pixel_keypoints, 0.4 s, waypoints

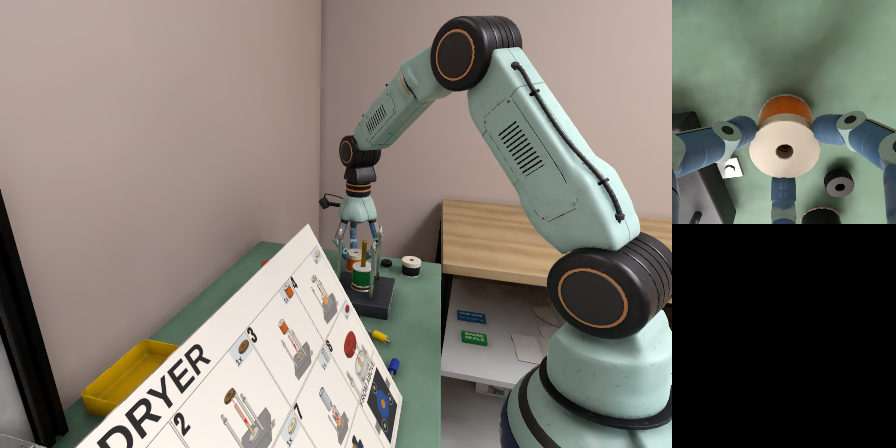R 50 69 967, -2 94 34, 81 -18 55, 42, tips 0 -29 146, 26 15 146, -25 14 146. Base. Camera 448, 3 -94 -35

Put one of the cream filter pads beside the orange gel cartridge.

R521473501508546499529537503t500497500i503502500m497502500 B500500500
